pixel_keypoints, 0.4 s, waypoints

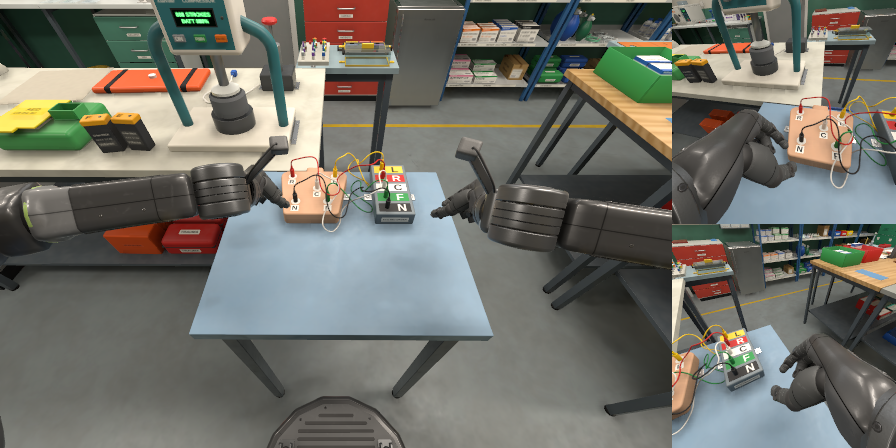R 209 -32 547, -40 22 89, 72 -53 46, 11, tips 15 28 125, 15 65 125, 7 43 74, -10 40 66, -21 39 59. L -119 -57 605, 43 34 84, 52 66 -54, 11, tips 15 -28 124, 15 -65 126, 7 -44 74, -10 -40 66, -22 -39 60. Base. Head 0 49. Camera 559, 0 -65 -76

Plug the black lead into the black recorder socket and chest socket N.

R661443501t500500500i500500500m500500500r500500500l501500500 L451411667479465629476452629t500500500i500500500m500500500r500500499l500500500 B500500500 E499500
